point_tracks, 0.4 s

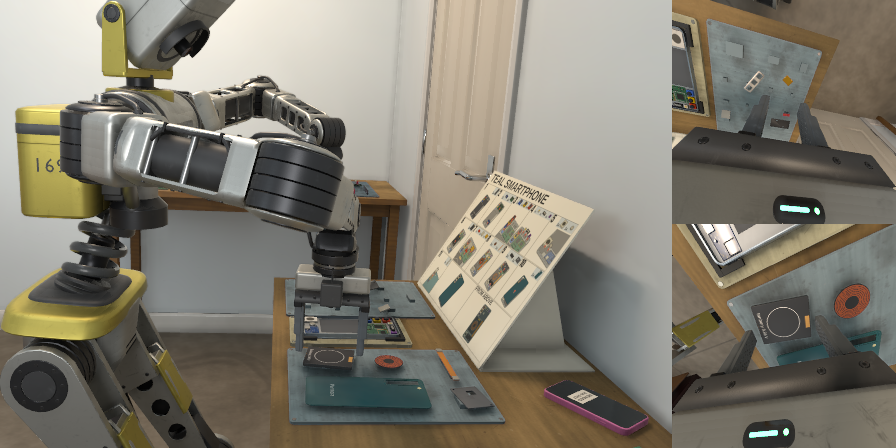R -10 187 939, -6 97 22, 100 7 -5, 83. L -29 17 1274, -5 97 22, -10 -22 97, 40. Base. Camera 423, 5 -97 -22
0: (333.1, 269.6, 0.913)
1: (295.9, 340.8, 0.942)
2: (361.9, 346.0, 0.937)
10: (324.2, 174.8, 1.248)
11: (320.3, 228.0, 1.303)
12: (322.5, 234.7, 1.245)
base: (0.000, 0.000, 0.000)

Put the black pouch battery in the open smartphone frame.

0: (333.1, 271.8, 0.913)
1: (296.0, 342.6, 0.944)
2: (362.1, 348.5, 0.936)
10: (324.6, 173.8, 1.252)
11: (320.6, 226.8, 1.308)
12: (322.8, 233.5, 1.250)
